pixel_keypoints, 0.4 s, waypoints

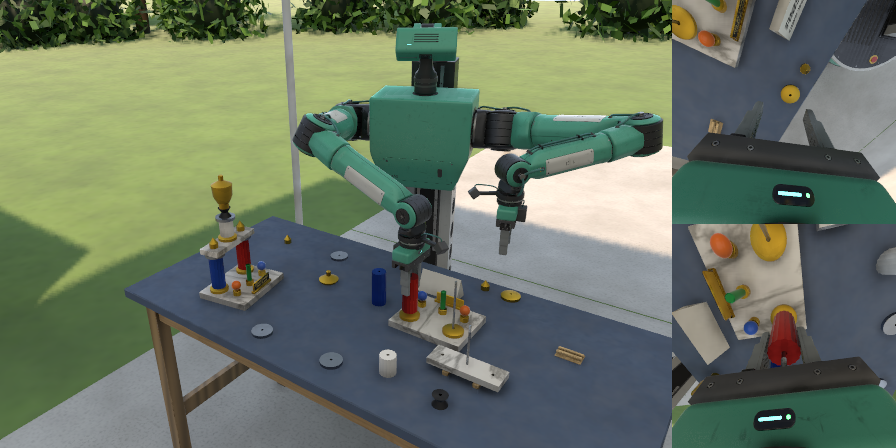R 190 160 1465, 3 91 41, -61 34 -72, 38. L 448 54 1527, 3 91 42, 37 -40 84, 60. Base. Camera 869, -3 -91 -42

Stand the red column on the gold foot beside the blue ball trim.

R574529501580583505565601497 L671467500 B500500500
